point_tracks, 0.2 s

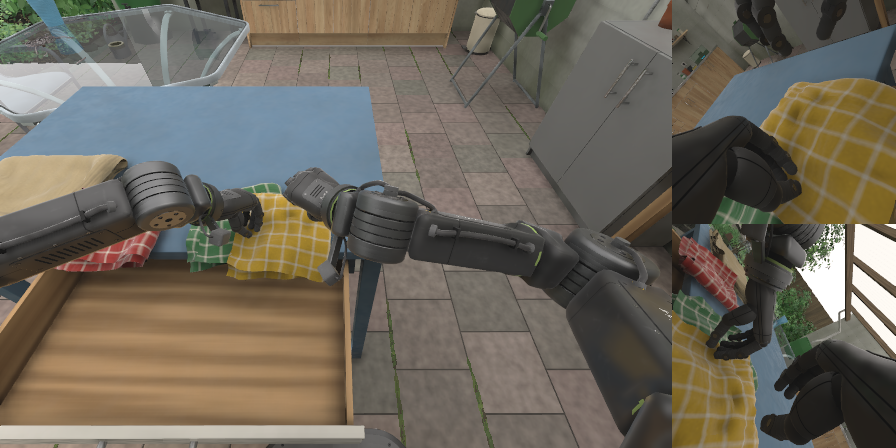R -52 -29 498, -12 12 99, -76 -65 -1, 26, tips 13 20 105, 17 58 106, 3 59 105, -11 59 102, -23 60 91. L -161 11 559, 2 61 79, -50 69 -52, 5, tips 13 -31 104, 18 -48 105, 3 -48 105, -11 -45 102, -23 -46 91. Base. Head 0 50. Camera 1270, 0 -64 -77
0: (305.9, 188.7, 0.379)
1: (314.7, 214.5, 0.498)
2: (294.1, 196.9, 0.497)
3: (0.013, 0.020, 0.105)
4: (0.017, 0.058, 0.106)
5: (0.003, 0.059, 0.105)
6: (-0.011, 0.059, 0.102)
7: (-0.023, 0.060, 0.091)
10: (231.4, 183.4, 0.465)
11: (246.1, 233.4, 0.553)
12: (254.5, 224.3, 0.566)
13: (0.013, -0.031, 0.104)
14: (0.018, -0.048, 0.105)
15: (0.003, -0.048, 0.105)
16: (-0.011, -0.045, 0.102)
17: (-0.023, -0.046, 0.091)
base: (0.000, 0.000, 0.000)
head: (0.000, 0.871)

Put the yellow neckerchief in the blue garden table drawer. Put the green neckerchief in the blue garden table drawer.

0: (305.9, 188.7, 0.379)
1: (314.7, 214.5, 0.498)
2: (294.2, 197.0, 0.497)
6: (-0.010, 0.059, 0.102)
10: (221.5, 174.9, 0.442)
11: (241.5, 225.8, 0.535)
12: (251.2, 214.6, 0.548)
13: (0.013, -0.029, 0.104)
15: (0.003, -0.050, 0.105)
16: (-0.011, -0.050, 0.102)
17: (-0.023, -0.051, 0.091)
head: (-0.003, 0.871)
